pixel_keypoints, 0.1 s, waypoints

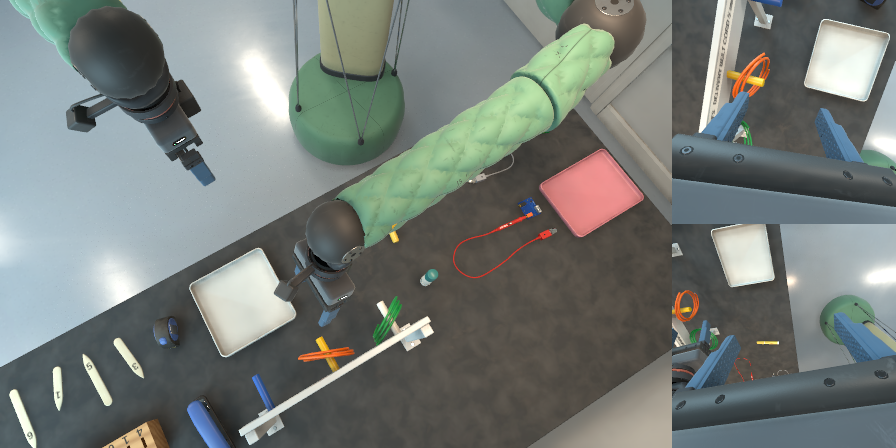R -221 -114 652, 1 29 96, -56 -79 24, 110. L -41 132 778, -21 58 79, -52 -75 41, 78. Camera 1896, 0 -29 -96

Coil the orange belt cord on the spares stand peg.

R319316501372433501330336500 L483541490453552500489642483
